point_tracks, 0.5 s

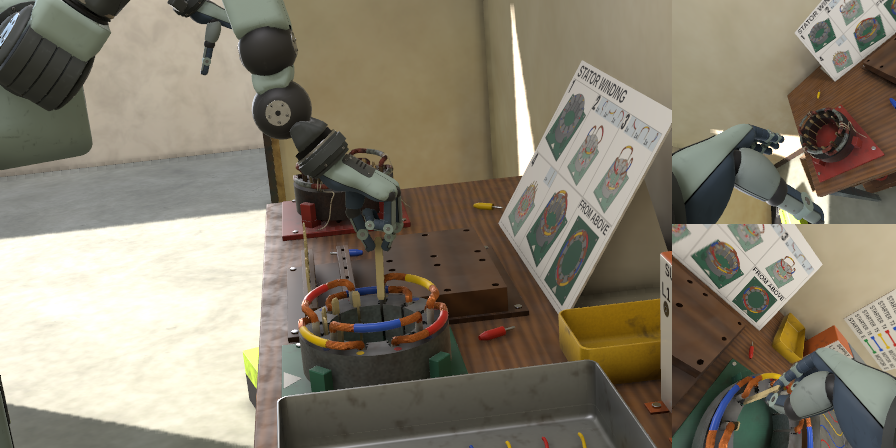R 52 22 1277, 11 94 31, 98 -4 -21, 1, tips 12 29 104, 13 48 106, 5 37 61, -8 34 54. L -179 -274 1795, 11 94 31, -92 21 -32, 81, tips 13 10 103, 18 -89 104, 3 -89 105, -11 -90 102. Base. Camera 574, -10 -95 -31
0: (368.0, 146.4, 1.239)
1: (369.3, 241.5, 1.279)
2: (386.2, 240.8, 1.275)
3: (0.012, 0.029, 0.104)
4: (0.013, 0.048, 0.106)
5: (0.005, 0.037, 0.061)
6: (-0.008, 0.034, 0.054)
10: (221.2, -6.9, 1.757)
11: (203.0, 68.5, 1.779)
12: (258.9, 59.0, 1.811)
13: (0.013, 0.010, 0.103)
14: (0.018, -0.089, 0.104)
15: (0.003, -0.089, 0.105)
16: (-0.011, -0.090, 0.102)
base: (0.000, 0.000, 0.000)

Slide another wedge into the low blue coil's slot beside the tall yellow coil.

0: (370.0, 155.2, 1.242)
1: (371.5, 249.8, 1.282)
2: (387.6, 249.2, 1.278)
3: (0.013, 0.030, 0.104)
4: (0.013, 0.046, 0.105)
10: (221.1, -6.9, 1.757)
11: (202.9, 68.5, 1.779)
12: (258.7, 58.9, 1.811)
